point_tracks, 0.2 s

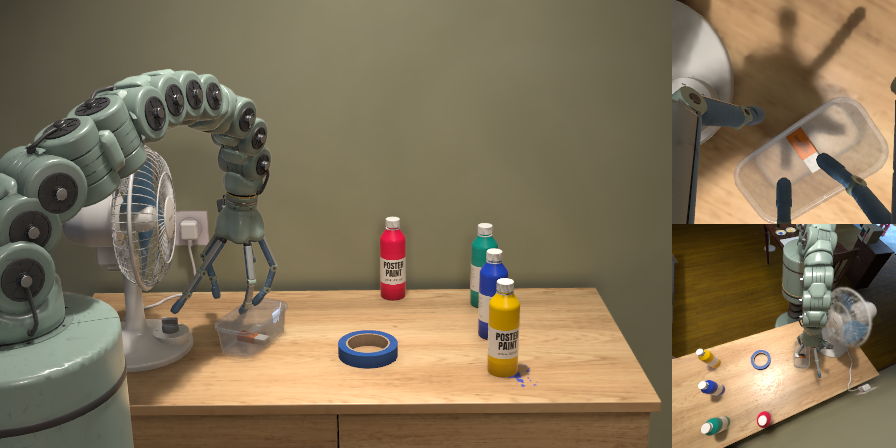R -196 146 1890, -10 92 39, 89 26 -38, 65, tips 0 -39 191, 136 -44 168, 23 31 191, -23 31 191, -136 -44 168. Camera 1654, -2 -95 -32
0: (237.7, 242.0, 1.844)
1: (215.2, 292.2, 1.906)
2: (252.6, 304.9, 1.874)
3: (0.000, -0.039, 0.191)
4: (0.136, -0.044, 0.168)
5: (0.023, 0.031, 0.191)
6: (-0.023, 0.031, 0.191)
7: (-0.136, -0.044, 0.168)

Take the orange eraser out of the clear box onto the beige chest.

0: (238.5, 253.6, 1.852)
1: (216.6, 303.5, 1.915)
2: (253.6, 316.1, 1.881)
4: (0.139, -0.046, 0.164)
5: (0.023, 0.031, 0.192)
6: (-0.023, 0.032, 0.191)
7: (-0.140, -0.045, 0.164)
